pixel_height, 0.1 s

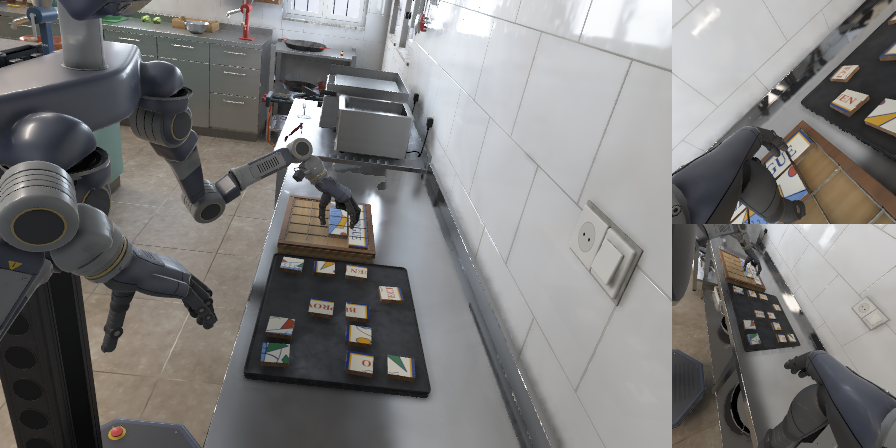R -183 441 516, 0 100 0, 76 0 66, 96, tips 15 -12 123, 21 106 124, 4 106 125, -13 107 122, -28 104 102. L 86 653 1299, 14 99 -4, -97 15 21, 72, tips 15 -3 124, 24 -90 125, 6 -90 125, -10 -41 61, -21 -40 56. Base. Camera 715, 6 45 89, 99 -12 0

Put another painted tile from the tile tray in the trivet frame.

L335224068501527503501t500501500i499500500m500500500r500500502l500500502 B500500500
